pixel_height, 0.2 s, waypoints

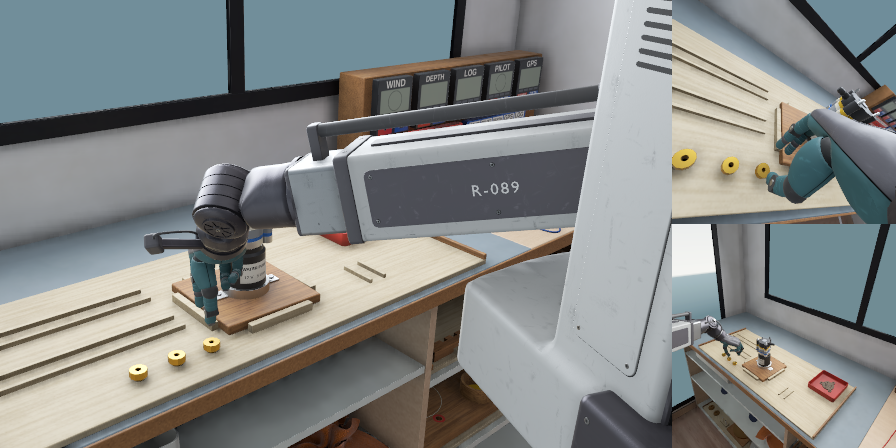R -165 489 869, 0 100 1, -30 -1 95, 35, tips 15 21 122, 24 70 123, 6 71 123, -9 31 78, -18 32 70. Base. Camera 572, 1 38 92, 100 -3 0

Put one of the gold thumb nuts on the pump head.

R208321059499503500498t500503500i500501500m500500500r500500500l501500500 B500500500
